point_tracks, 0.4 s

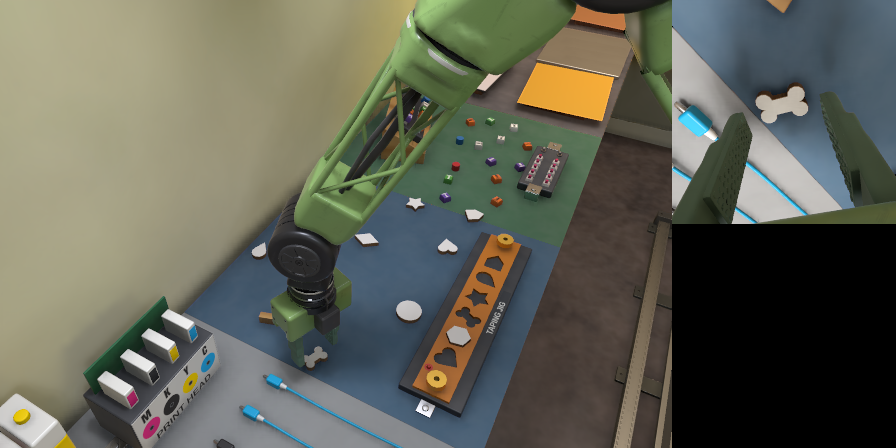R -33 196 867, 1 75 67, 78 -42 46, 53. Base. Camera 753, -1 -74 -67
0: (311.1, 298.2, 0.788)
1: (294.8, 361.1, 0.851)
2: (332.3, 336.4, 0.884)
base: (0.000, 0.000, 0.000)

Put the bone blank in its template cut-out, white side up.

0: (310.2, 299.9, 0.789)
1: (294.3, 362.6, 0.852)
2: (331.2, 337.4, 0.887)
